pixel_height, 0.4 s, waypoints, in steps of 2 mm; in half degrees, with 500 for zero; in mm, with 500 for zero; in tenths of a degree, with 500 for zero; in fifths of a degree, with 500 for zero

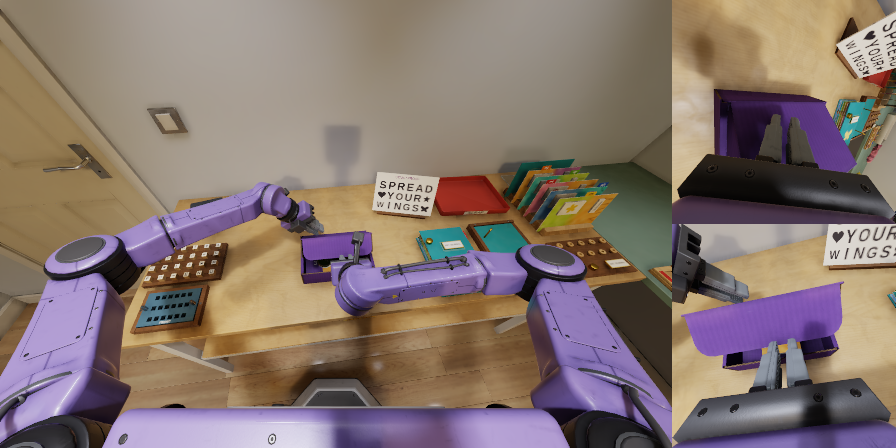R 29 553 329, -7 69 72, 100 0 10, 13. L -60 574 459, 56 81 17, 81 -58 8, 12. Base. Head 0 50. Camera 1501, 0 77 64, 100 0 0

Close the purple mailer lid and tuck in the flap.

R344265450514500502500 L317232458499500500501 B500500500 E500500
